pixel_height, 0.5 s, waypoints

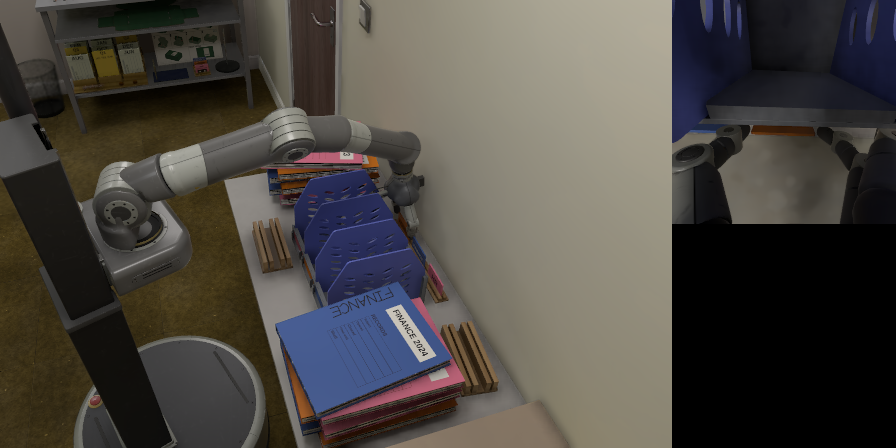R 219 1128 1270, 12 99 6, -29 -2 96, 92, tips 0 -59 176, 30 123 158, 0 56 178, -30 124 158. Base. Camera 1181, 1 67 74, 100 -1 0

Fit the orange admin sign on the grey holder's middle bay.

R403219053500500500475t500512499i500495504m500481499r500495504 B500500500
